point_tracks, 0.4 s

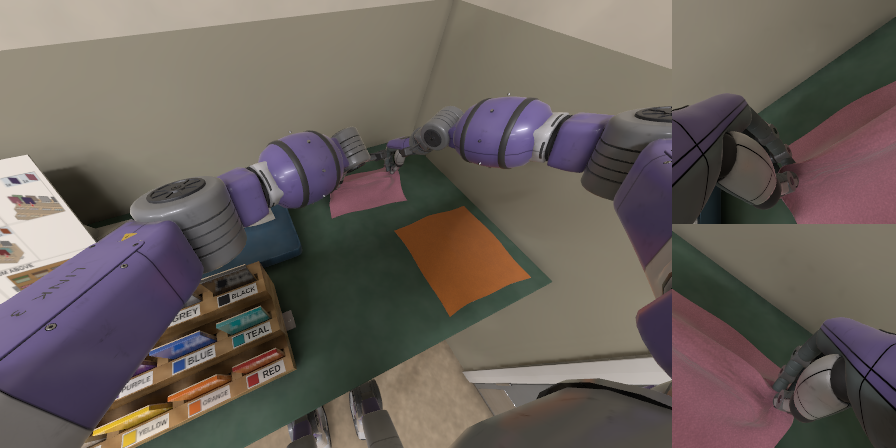R 175 -164 693, 1 58 81, -41 -74 53, 0, tips 15 49 122, 21 62 125, 4 63 124, -13 58 121. L -6 -111 653, 0 58 82, 41 75 -53, 0, tips 17 -43 122, 22 -57 125, 4 -57 124, -12 -53 122. Base. Head -15 55. Camera 541, 0 -57 -82
0: (400.6, 134.9, 0.595)
1: (393.3, 171.9, 0.688)
2: (389.9, 167.9, 0.698)
3: (0.015, 0.049, 0.122)
4: (0.021, 0.062, 0.125)
5: (0.004, 0.063, 0.124)
6: (-0.013, 0.058, 0.121)
10: (332.8, 150.0, 0.555)
11: (334.5, 187.1, 0.647)
12: (331.7, 182.6, 0.658)
13: (0.017, -0.043, 0.122)
14: (0.022, -0.057, 0.125)
15: (0.004, -0.057, 0.124)
16: (-0.012, -0.053, 0.122)
base: (0.000, 0.000, 0.000)
head: (-0.262, 0.958)

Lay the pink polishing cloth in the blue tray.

0: (401.4, 130.4, 0.585)
1: (394.0, 168.6, 0.677)
2: (390.4, 164.6, 0.688)
3: (0.018, 0.071, 0.111)
4: (0.020, 0.045, 0.119)
5: (0.005, 0.058, 0.122)
10: (332.3, 145.9, 0.544)
11: (334.0, 184.2, 0.636)
12: (331.2, 179.7, 0.647)
13: (0.018, -0.058, 0.116)
14: (0.021, -0.046, 0.120)
15: (0.005, -0.052, 0.122)
head: (-0.260, 0.958)
